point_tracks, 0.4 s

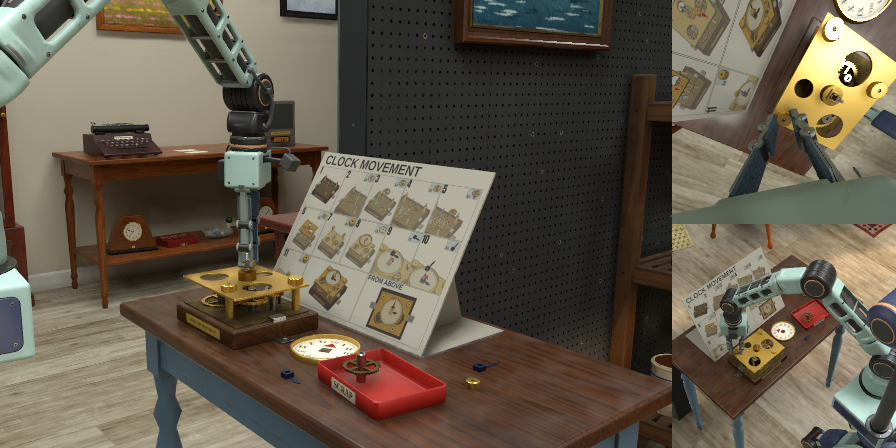R -155 52 1260, -2 98 19, -14 19 -97, 24. Base. Camera 395, 1 -98 -19
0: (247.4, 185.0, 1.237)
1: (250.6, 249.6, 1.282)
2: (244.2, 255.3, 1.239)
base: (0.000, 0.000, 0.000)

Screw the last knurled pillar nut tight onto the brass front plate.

0: (247.1, 186.3, 1.236)
1: (258.2, 252.3, 1.270)
2: (237.7, 254.8, 1.251)
